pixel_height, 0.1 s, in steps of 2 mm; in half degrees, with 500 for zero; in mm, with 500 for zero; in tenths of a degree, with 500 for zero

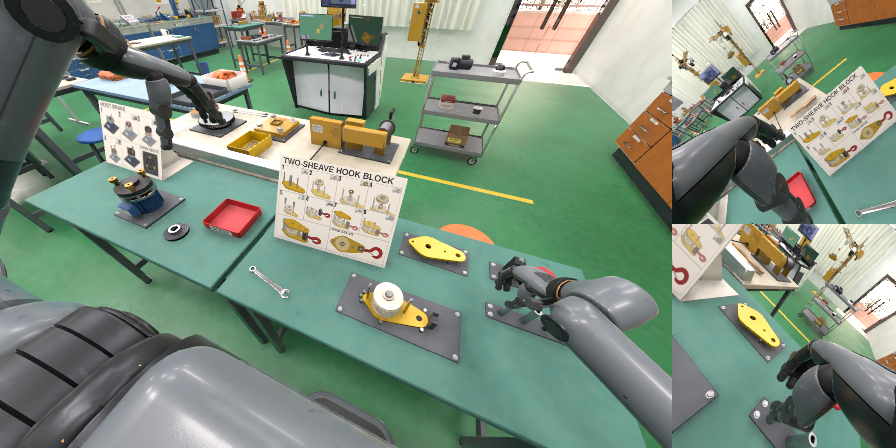R 436 543 257, -1 100 0, 15 0 99, 28, tips 17 26 122, 26 70 124, 6 70 124, -13 40 66. L -273 190 425, 0 100 0, -40 0 -92, 96, tips 17 13 122, 29 -106 123, 6 -107 125, -18 -107 121. Base. Camera 1436, 0 73 68, 100 0 0

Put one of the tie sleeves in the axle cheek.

R517295446500503500505t500496501i500502500m500502500r500500500 L192128623 B500500500
